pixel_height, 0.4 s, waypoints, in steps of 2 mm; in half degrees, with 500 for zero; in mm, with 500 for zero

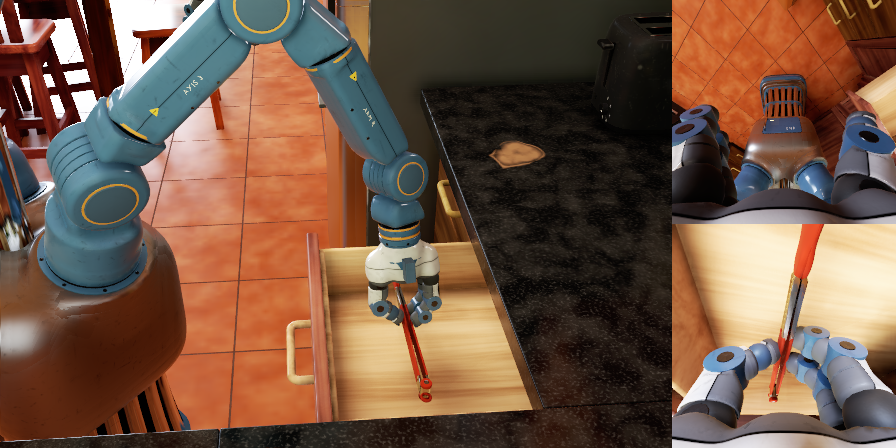R 95 745 858, 9 97 -23, 98 -4 20, 5, tips 0 -14 112, 15 14 115, -15 13 115. L -205 457 1299, 0 100 0, 81 0 -59, 115, tips 0 72 116, 15 -71 117, -15 -71 117. Camera 1588, -1 56 83, 100 1 0

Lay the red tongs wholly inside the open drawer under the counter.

R403340391500509500495t500511492i500490493m500488493 L223025566
